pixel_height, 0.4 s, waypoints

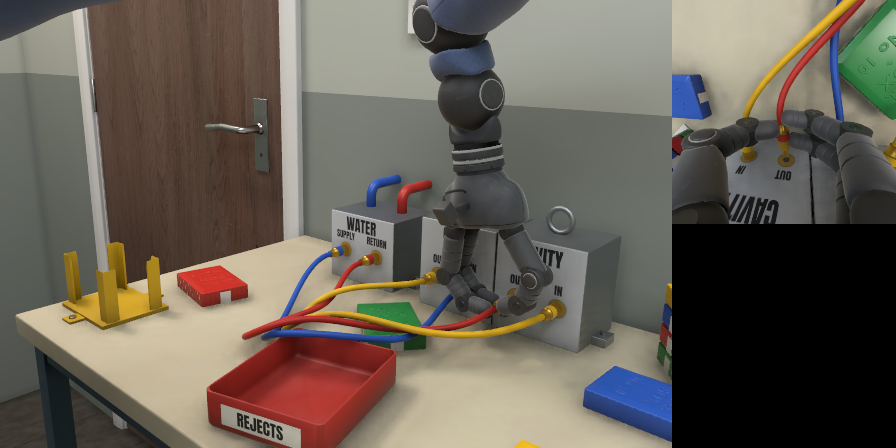R 198 317 754, 15 98 -10, -63 17 76, 5, tips 0 -17 159, 15 6 160, -15 16 161. Camera 362, 0 26 97, 100 0 0

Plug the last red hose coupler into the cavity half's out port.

R499309045495499495495t500520487i500483489m500482490
